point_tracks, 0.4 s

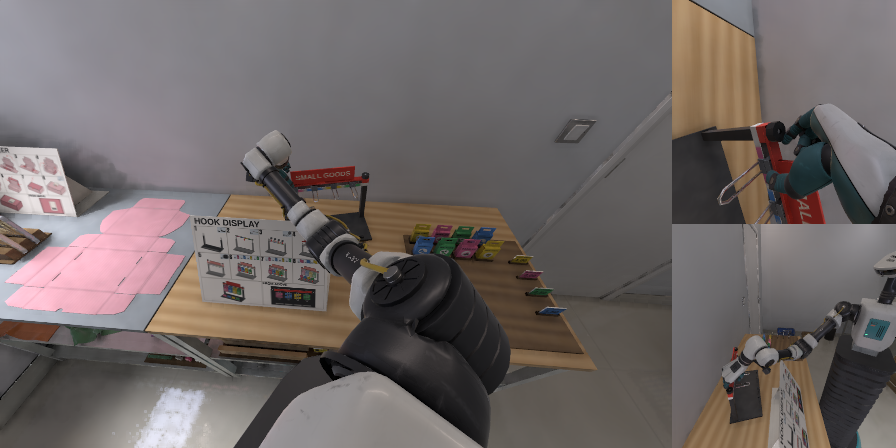R -179 -153 820, 33 48 82, -66 -50 56, 25, tips 15 19 124, 14 75 125, 6 44 74, -10 40 66, -22 39 60. Base. Head -56 46. Camera 732, 0 -69 -72
0: (267.2, 157.6, 0.722)
1: (289.4, 183.6, 0.807)
2: (282.7, 178.7, 0.833)
3: (0.015, 0.019, 0.124)
4: (0.014, 0.075, 0.125)
5: (0.006, 0.044, 0.074)
6: (-0.010, 0.040, 0.066)
7: (-0.022, 0.039, 0.060)
base: (0.000, 0.000, 0.000)
head: (-0.970, 0.802)

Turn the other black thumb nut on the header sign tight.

0: (267.5, 160.0, 0.715)
1: (289.7, 185.9, 0.800)
2: (283.3, 181.2, 0.824)
3: (0.015, 0.018, 0.124)
4: (0.016, 0.068, 0.124)
6: (-0.010, 0.041, 0.066)
7: (-0.021, 0.039, 0.060)
head: (-0.968, 0.801)
